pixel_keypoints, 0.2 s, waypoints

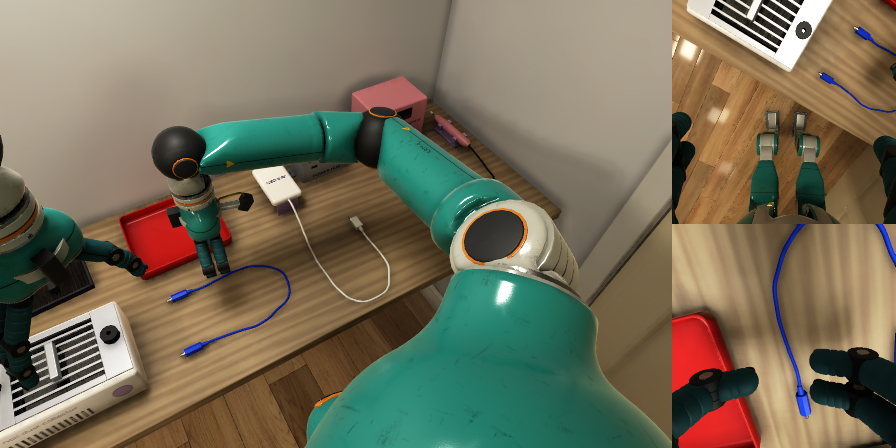R -210 55 807, 0 64 76, 33 72 -61, 32, tips 0 -25 129, 12 24 131, -12 24 131. L -271 97 496, 0 64 77, 54 -65 54, 126, tips 0 75 145, 12 -74 147, -12 -74 147. Base. Camera 1503, 0 -64 -77

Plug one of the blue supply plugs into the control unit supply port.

R337497475352547479361585476t500500500i500500500m500500500 L190534499300563499186717500 B500500500
